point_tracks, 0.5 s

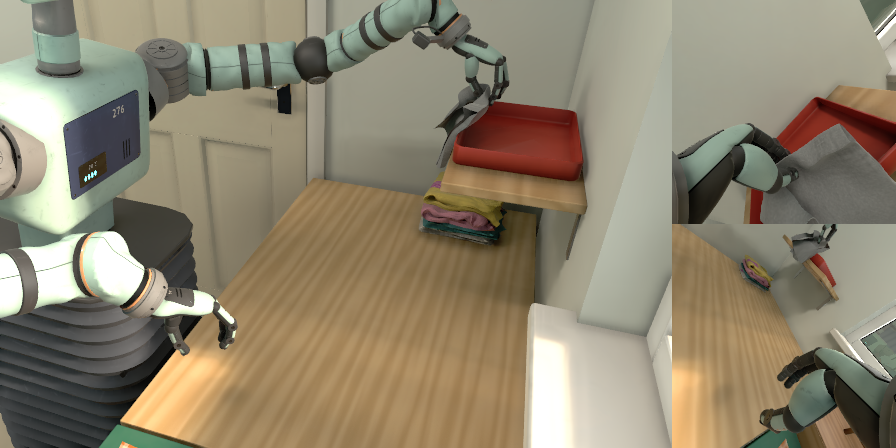R -188 168 797, 7 84 54, 95 -22 22, 40, tips 12 13 105, 18 66 106, 3 66 105. L 267 -223 1002, 15 87 46, -94 -2 34, 0, tips 14 -35 103, 19 -47 105, 4 -47 104. Base. Camera 723, 2 -85 -52
0: (184.0, 274.9, 0.732)
1: (181.0, 347.4, 0.790)
2: (223.4, 336.1, 0.803)
3: (0.012, 0.013, 0.105)
4: (0.018, 0.066, 0.106)
5: (0.003, 0.066, 0.105)
10: (483.4, 28.1, 0.946)
11: (479.4, 98.1, 1.005)
12: (491.0, 97.4, 0.999)
13: (0.014, -0.035, 0.103)
14: (0.019, -0.047, 0.105)
15: (0.004, -0.047, 0.104)
base: (0.000, 0.000, 0.000)

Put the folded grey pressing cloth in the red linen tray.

0: (184.0, 275.0, 0.732)
1: (181.0, 347.5, 0.790)
2: (223.4, 336.1, 0.803)
3: (0.013, 0.013, 0.105)
10: (496.5, 35.4, 0.945)
11: (496.1, 105.0, 1.002)
12: (507.8, 103.7, 0.995)
13: (0.014, -0.045, 0.099)
14: (0.018, -0.038, 0.102)
15: (0.004, -0.044, 0.103)
